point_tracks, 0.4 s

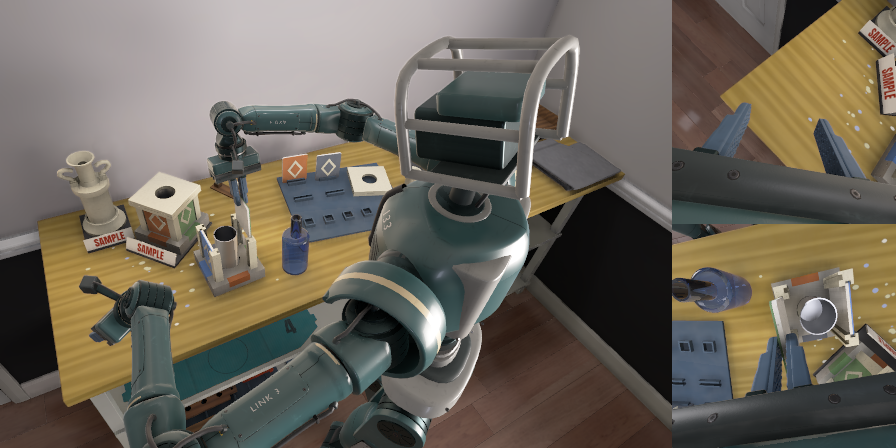R -233 -61 1085, 2 80 60, -84 34 -42, 7. L -441 190 876, -65 30 70, 44 -61 66, 70. Base. Camera 968, 9 -71 -70
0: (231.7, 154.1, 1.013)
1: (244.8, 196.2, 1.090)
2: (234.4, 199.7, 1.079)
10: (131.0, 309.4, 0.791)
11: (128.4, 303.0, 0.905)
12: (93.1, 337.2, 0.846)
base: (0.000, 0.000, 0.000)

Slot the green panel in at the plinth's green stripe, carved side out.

0: (232.0, 158.1, 1.021)
1: (244.4, 199.9, 1.098)
2: (235.1, 203.0, 1.087)
10: (131.0, 309.4, 0.791)
11: (128.4, 303.0, 0.905)
12: (93.1, 337.3, 0.846)
